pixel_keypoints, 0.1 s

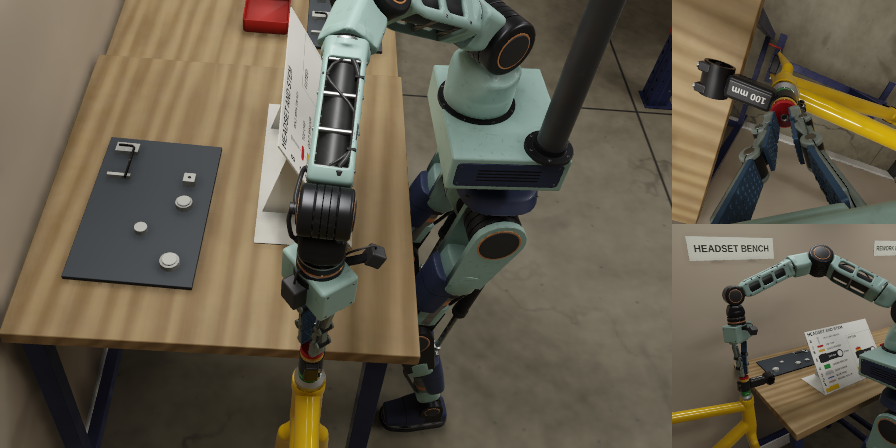R -36 170 1140, -8 66 75, 59 64 -49, 16. Base. Camera 1167, 8 -66 -75

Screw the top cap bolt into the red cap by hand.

R480597500468655500483681500
